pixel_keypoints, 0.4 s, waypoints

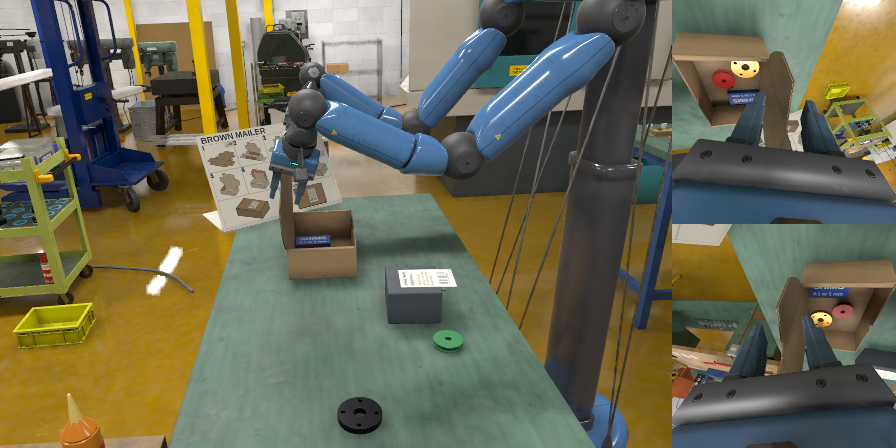R -118 -196 1469, -24 97 -1, 96 24 13, 44. L -110 -66 1160, -25 68 69, -96 -23 -13, 44. Base. Camera 616, -4 -92 -38

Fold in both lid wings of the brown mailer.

R468352500453413501463417498 L462412527445470527457476523 B500500500
